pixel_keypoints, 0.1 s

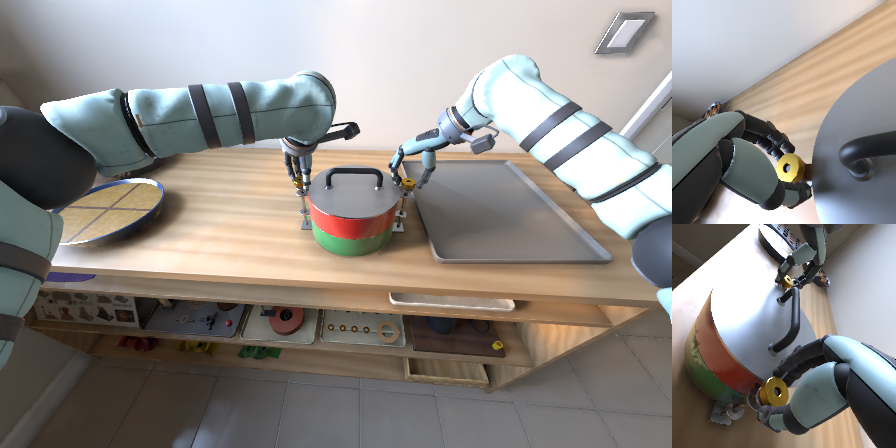R 154 -90 490, 2 73 68, -90 -29 33, 31, tips 13 17 104, 20 61 105, 5 61 105. L -76 -94 505, 2 73 69, 53 57 -62, 32, tips 13 -17 105, 20 -61 105, 5 -62 105. Base. Head 4 29. Camera 414, -2 -72 -69

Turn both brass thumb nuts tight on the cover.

R584349501585435518558435487t500500500i500500500m500501500 L456350499473438513456429486t501500500i500500500m500500500 B500500500 E500501
